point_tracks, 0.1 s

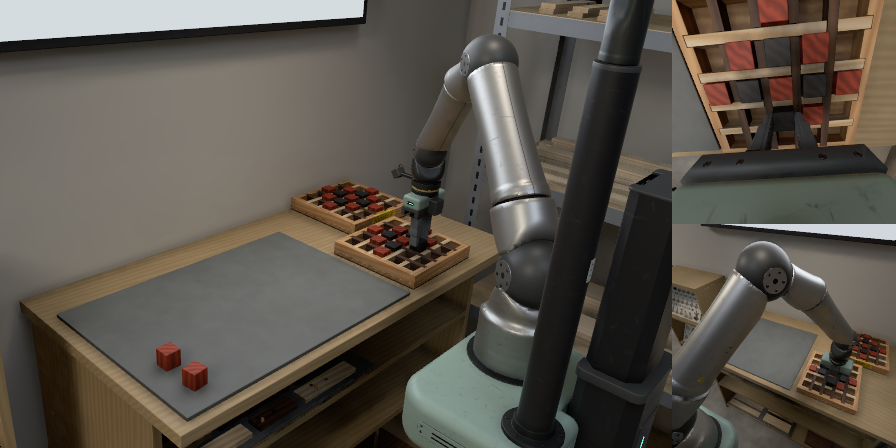R 200 36 1605, -7 91 40, 66 -26 71, 30. Camera 1530, 6 -91 -40
0: (423.9, 191.3, 1.556)
1: (412.0, 240.7, 1.587)
2: (423.7, 234.9, 1.622)

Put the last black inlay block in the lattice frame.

0: (423.6, 194.7, 1.559)
1: (413.0, 243.3, 1.594)
2: (422.3, 238.7, 1.622)
